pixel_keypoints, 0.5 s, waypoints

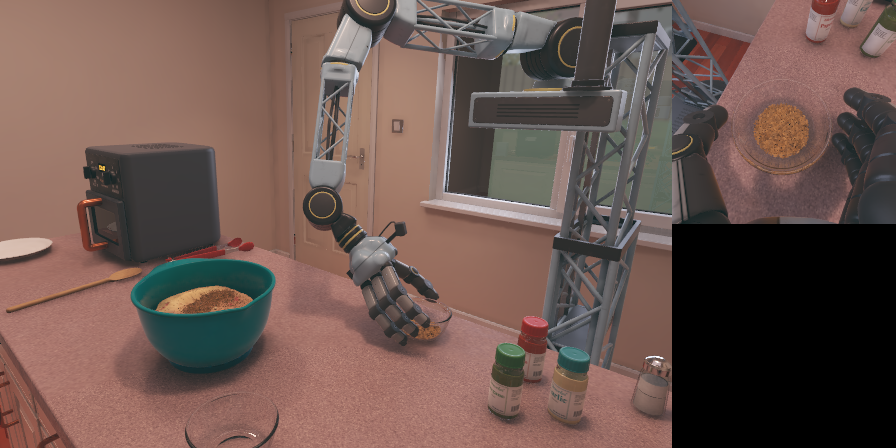R 165 166 818, 69 71 -15, -44 24 -87, 129, tips 0 -78 176, 30 74 178, 0 74 178, -30 74 178. Camera 429, 1 -96 -27

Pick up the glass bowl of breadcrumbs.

R540560501589609486574645519t500513499i500480500m500480500r500480500
